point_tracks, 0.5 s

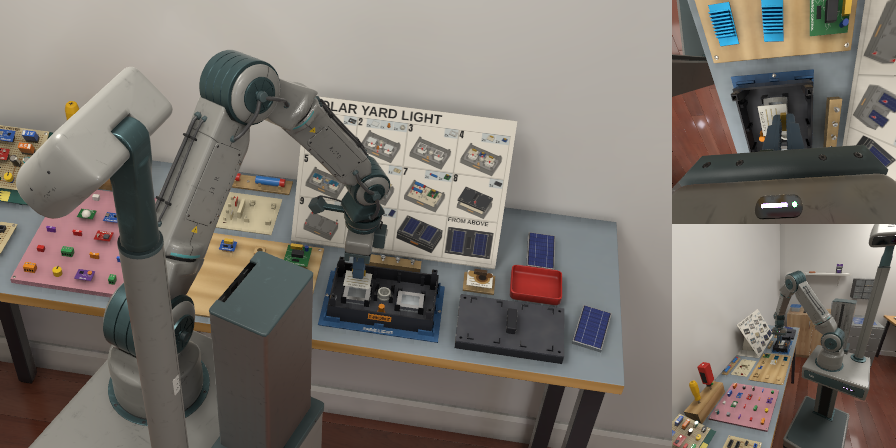R 44 87 1929, -4 73 68, 16 -67 73, 7. Base. Camera 1453, 3 -73 -69
0: (361.4, 222.5, 1.847)
1: (356.9, 273.5, 1.919)
2: (359.0, 263.6, 1.939)
base: (0.000, 0.000, 0.000)

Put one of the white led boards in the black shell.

0: (361.4, 230.6, 1.861)
1: (357.4, 279.5, 1.936)
2: (358.9, 272.1, 1.950)
